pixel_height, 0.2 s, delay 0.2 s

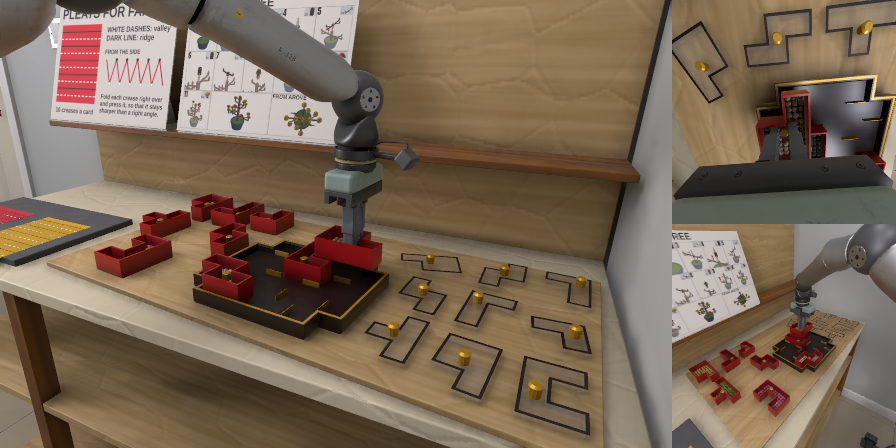R 31 263 668, 0 100 0, -49 0 -87, 12. Base. Camera 346, 0 33 94, 100 -1 0

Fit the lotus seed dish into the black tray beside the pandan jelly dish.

R352255055501501499488
